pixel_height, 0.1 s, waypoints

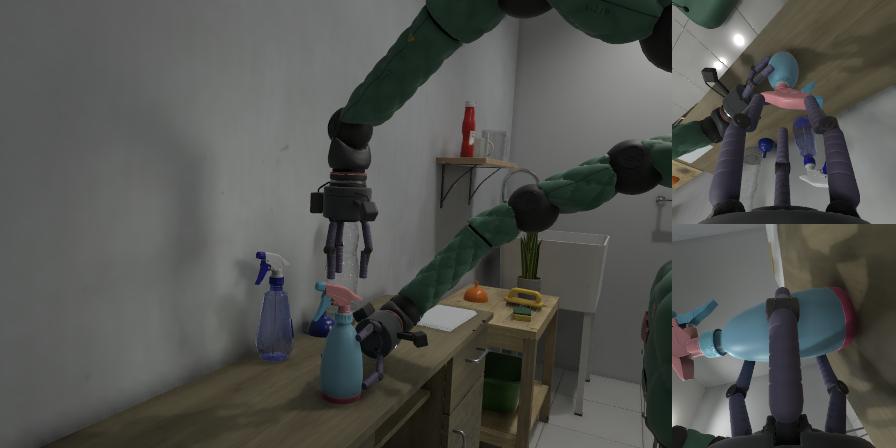R 36 329 861, -51 14 -85, -29 90 32, 91. L 21 166 857, 0 100 0, -68 0 -73, 53. Camera 395, 0 10 100, 100 -4 0

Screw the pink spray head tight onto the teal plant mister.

R348359066500501500486 L343269229500399500500
